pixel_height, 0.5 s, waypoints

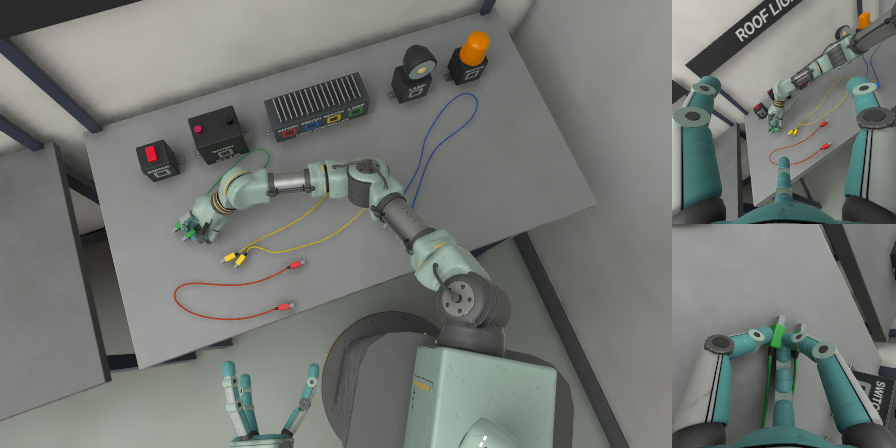R -352 1108 277, -67 71 -21, -53 -27 80, 7, tips 0 -23 146, 5 2 147, -6 2 147. L -106 767 -54, -6 20 98, 100 1 6, 142, tips 0 82 147, 71 -41 147, -71 -41 147. Base. Camera 1129, 2 97 25, 100 -2 0

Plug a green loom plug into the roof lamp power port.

R185224059501498500509t500516491i478488482m524487482 L262374362500500500500 B500500500
